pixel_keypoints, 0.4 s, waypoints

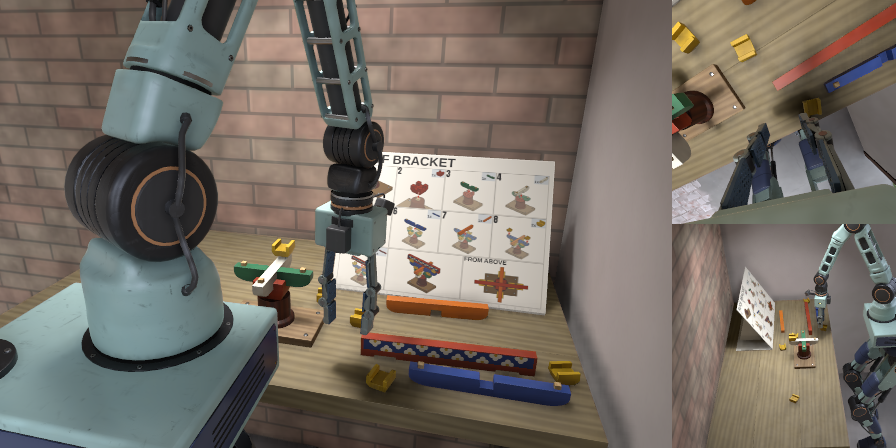R 20 147 799, -2 94 34, 88 17 -43, 55. Base. Camera 524, 0 -94 -35

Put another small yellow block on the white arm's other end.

R546585474522677477565698473 B500500500
